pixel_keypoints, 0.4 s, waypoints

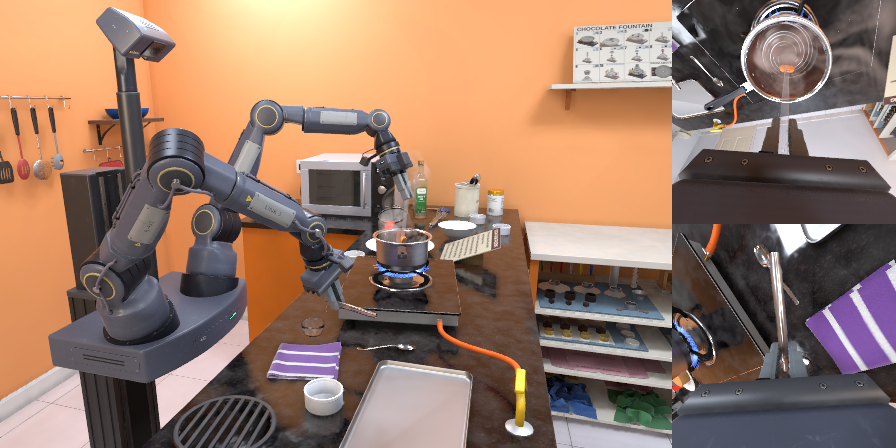R 2 184 1168, 29 80 53, -58 58 -57, 12. L 203 -83 1400, 38 92 -8, 63 -19 75, 11. Base. Camera 1430, -1 -97 -24

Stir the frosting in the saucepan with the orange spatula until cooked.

R485557500502609497497618503 L553400474571458471567460477 B500500500
